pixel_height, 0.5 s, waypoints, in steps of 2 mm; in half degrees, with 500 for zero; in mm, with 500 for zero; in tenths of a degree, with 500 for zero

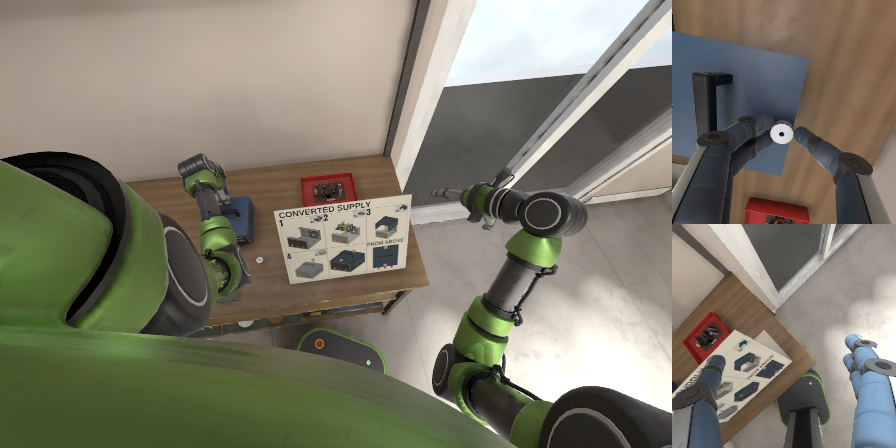R 315 585 345, 9 91 42, 86 14 -49, 126, tips 0 -75 146, 12 74 147, -12 74 147. L -410 852 549, 1 100 -7, -20 7 98, 21, tips 0 19 146, 12 -19 147, -12 -19 147. Base. Camera 1824, 0 89 46, 100 0 0

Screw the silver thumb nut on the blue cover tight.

R461207619500500500500i500500500m500500500 L225196485500541500479t500484493i500513495m500513495 B500500500
